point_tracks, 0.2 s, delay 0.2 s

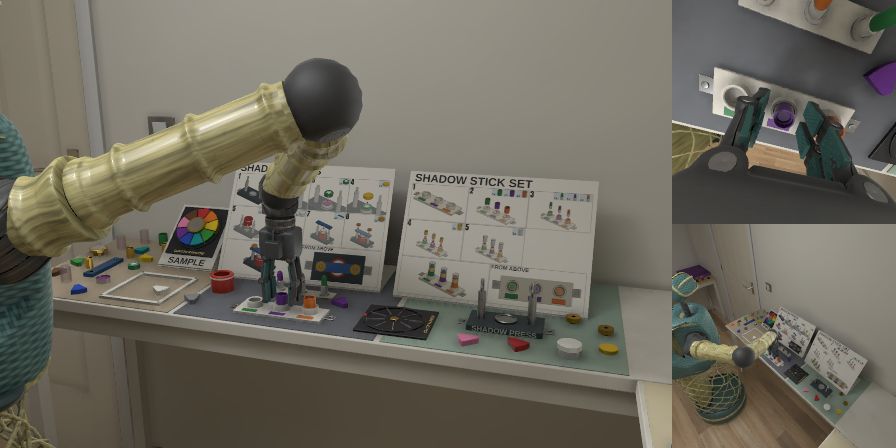R -117 150 1489, 0 96 27, 94 9 -31, 47. Base. Camera 584, -1 -96 -27
0: (279.8, 239.2, 1.456)
1: (266.9, 290.4, 1.499)
2: (295.3, 294.1, 1.478)
base: (0.000, 0.000, 0.000)

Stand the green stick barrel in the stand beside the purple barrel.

0: (279.4, 234.2, 1.455)
1: (266.5, 285.6, 1.498)
2: (294.9, 289.2, 1.477)
